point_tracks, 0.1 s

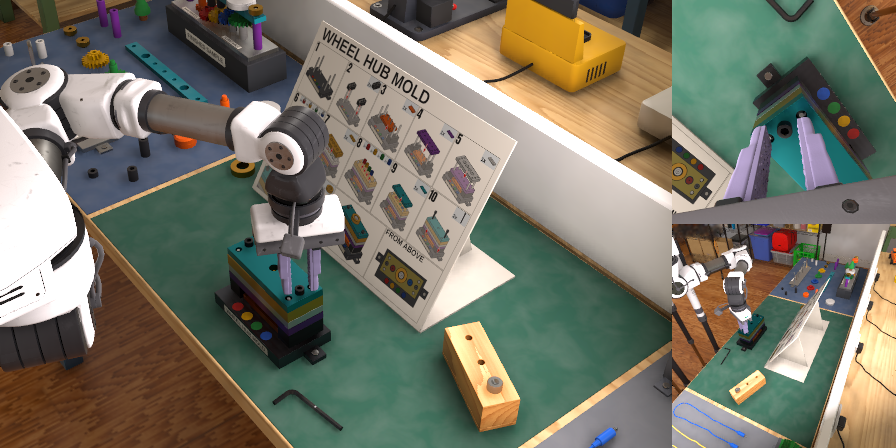R -48 75 1261, 1 77 64, -98 13 -15, 24. Base. Camera 1861, 0 -77 -64
0: (295.9, 208.9, 1.185)
1: (315.2, 277.8, 1.265)
2: (282.2, 282.5, 1.258)
base: (0.000, 0.000, 0.000)

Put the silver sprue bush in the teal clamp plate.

0: (310.3, 200.5, 1.175)
1: (333.2, 269.5, 1.257)
2: (291.2, 276.2, 1.247)
